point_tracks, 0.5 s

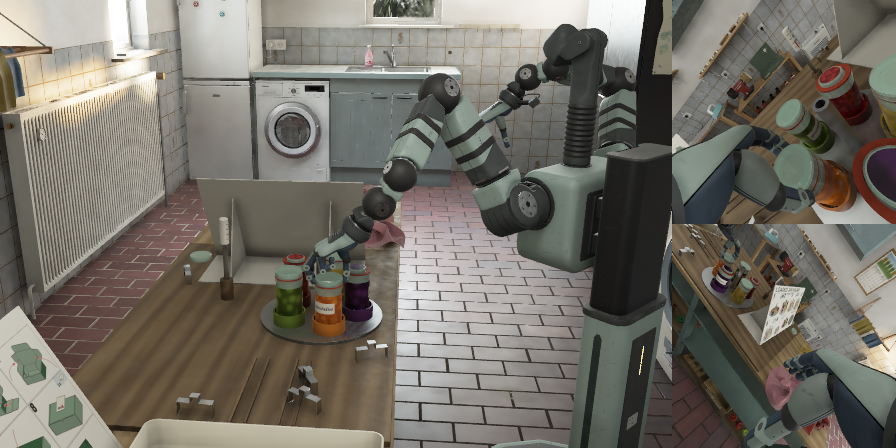R 410 -214 1891, 1 95 31, -100 1 -1, 81, tips 13 -10 103, 18 89 104, 3 90 105, -11 90 102. L -16 115 1501, -4 93 36, 100 2 5, 54, tips 13 -5 105, 20 -72 106, 5 -71 105, -8 -36 47. Base. Camera 720, 0 -95 -31
0: (490.4, 98.5, 1.854)
1: (506.3, 143.2, 1.892)
2: (468.9, 143.5, 1.891)
3: (0.013, -0.010, 0.103)
4: (0.018, 0.089, 0.104)
5: (0.003, 0.090, 0.105)
6: (-0.011, 0.090, 0.102)
10: (329.4, 224.5, 1.457)
11: (344.8, 277.1, 1.502)
12: (310.3, 276.6, 1.499)
13: (0.013, -0.005, 0.105)
14: (0.020, -0.072, 0.106)
15: (0.005, -0.071, 0.105)
16: (-0.008, -0.036, 0.047)
base: (0.000, 0.000, 0.000)

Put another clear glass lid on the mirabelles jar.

0: (490.5, 98.5, 1.853)
1: (506.3, 143.2, 1.891)
2: (468.9, 143.5, 1.891)
10: (329.4, 224.9, 1.457)
11: (349.2, 277.5, 1.503)
12: (306.1, 276.9, 1.498)
13: (0.013, 0.003, 0.104)
14: (0.020, -0.081, 0.106)
15: (0.005, -0.082, 0.105)
16: (-0.008, -0.034, 0.052)
